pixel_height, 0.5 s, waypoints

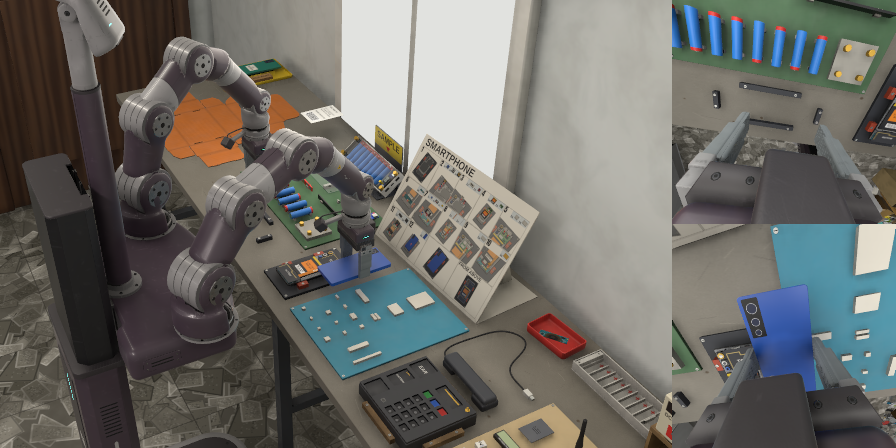R 51 1293 1673, 1 100 0, 47 -1 -88, 76. L -200 1221 1951, 0 100 0, 47 0 -89, 94. Base. Camera 1354, 0 58 82, 100 0 0

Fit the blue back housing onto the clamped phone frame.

R316254058500500501490 L258175134500500500500 B500500500
